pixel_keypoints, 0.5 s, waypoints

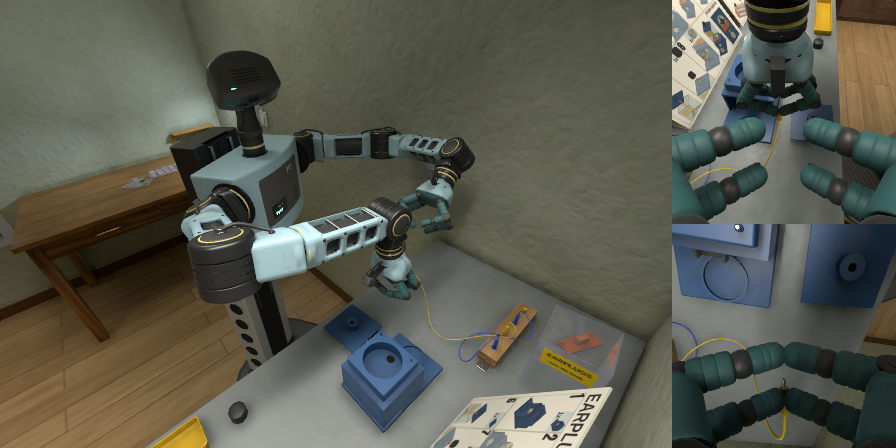R 132 161 723, 14 78 61, -75 -31 58, 0, tips 19 -6 108, 19 7 108, -19 8 108, -19 -7 108. L 188 14 724, -52 84 -17, -74 -33 59, 22, tips 19 19 109, 19 -19 109, -19 -19 109, -19 19 109. Base. Camera 697, -8 -83 -55

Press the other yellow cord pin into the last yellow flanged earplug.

R553544487559600491552595492t500501500i500498499m500497498r500502498 L594494511561547500579560494t500500500i500500500m500499500r500501500 B500500500
